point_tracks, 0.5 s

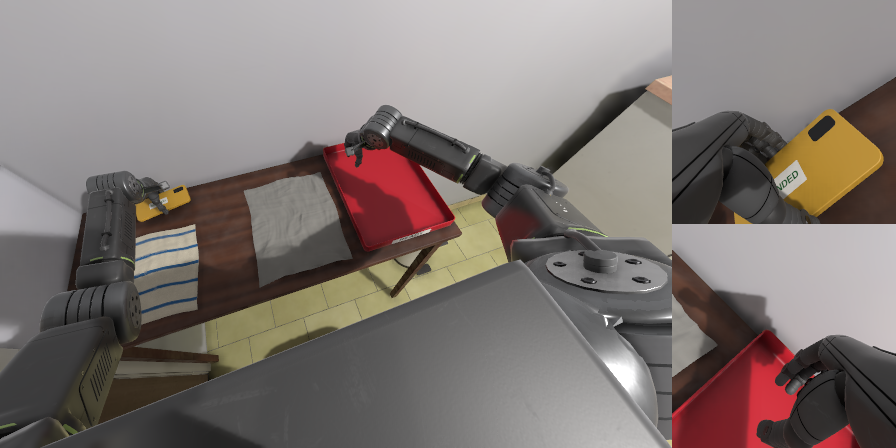R 52 -194 732, -1 50 87, -41 -79 45, 35, tips 13 16 104, 18 63 106, 3 63 105, -10 64 102, -23 66 92. L -512 -68 726, -1 49 87, 51 75 -42, 66, tips 13 0 105, 18 -79 106, 3 -79 105, -11 -78 102, -24 -77 91. Base. Camera 630, 0 -50 -87
0: (355.7, 123.0, 0.628)
1: (356.7, 163.8, 0.719)
2: (348.5, 151.3, 0.744)
3: (0.013, 0.016, 0.104)
4: (0.018, 0.063, 0.106)
5: (0.003, 0.063, 0.105)
6: (-0.010, 0.064, 0.102)
7: (-0.023, 0.066, 0.092)
10: (131.8, 172.7, 0.621)
11: (164.0, 210.7, 0.708)
12: (157.9, 189.8, 0.744)
13: (0.013, 0.000, 0.105)
14: (0.018, -0.079, 0.106)
15: (0.003, -0.079, 0.105)
16: (-0.011, -0.078, 0.102)
17: (-0.024, -0.077, 0.091)
base: (0.000, 0.000, 0.000)

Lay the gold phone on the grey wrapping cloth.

0: (355.9, 122.8, 0.625)
1: (356.9, 163.8, 0.716)
2: (348.6, 151.2, 0.741)
3: (0.013, 0.015, 0.105)
6: (-0.010, 0.063, 0.102)
10: (168.2, 169.2, 0.591)
11: (195.6, 207.7, 0.680)
12: (190.4, 189.1, 0.711)
13: (0.012, -0.025, 0.104)
14: (0.017, -0.067, 0.106)
15: (0.003, -0.074, 0.105)
16: (-0.010, -0.074, 0.102)
17: (-0.023, -0.077, 0.091)
